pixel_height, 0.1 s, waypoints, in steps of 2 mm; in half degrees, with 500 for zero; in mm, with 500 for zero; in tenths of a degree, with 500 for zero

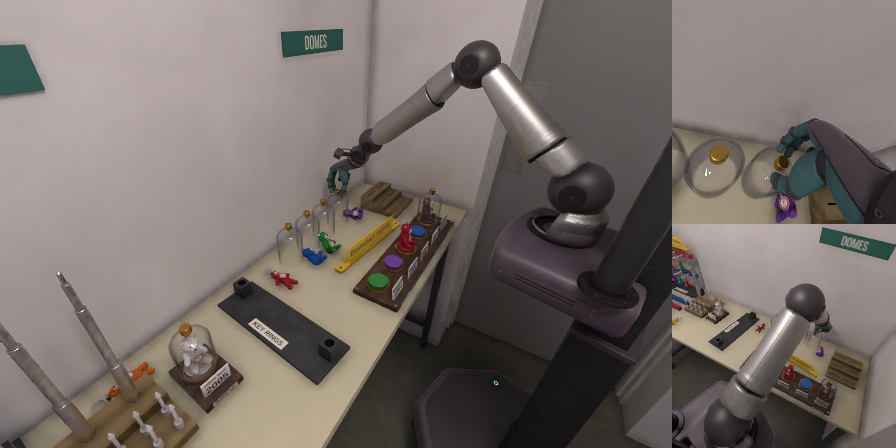R 3 521 1037, -11 99 -8, -60 0 80, 30, tips 15 25 124, 24 69 125, 6 69 125, -10 40 66, -22 39 59. Base. Camera 1499, 0 54 84, 100 0 0

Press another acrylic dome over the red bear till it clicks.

R336190489499501500498t500503500i500498500m500498500r500500500l500500500 B500500500
